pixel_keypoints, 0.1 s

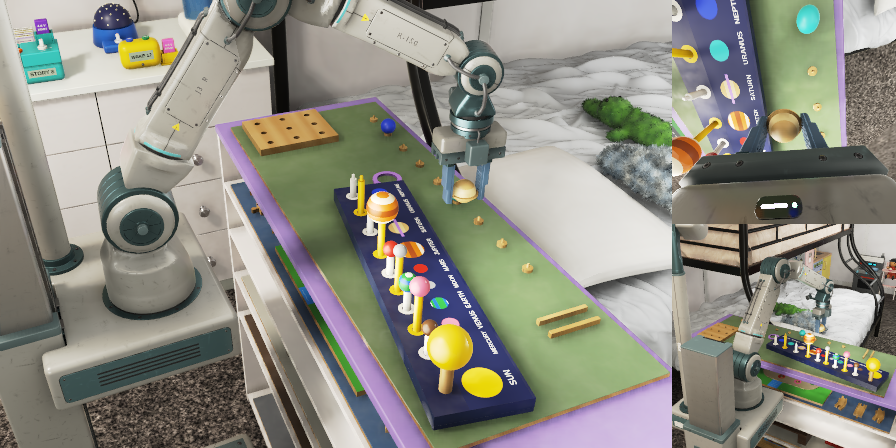R 217 -53 1224, 1 83 56, 97 -13 18, 46. Base. Camera 754, -1 -83 -56

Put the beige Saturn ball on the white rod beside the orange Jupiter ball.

R601341492580440493612434492 B500500500
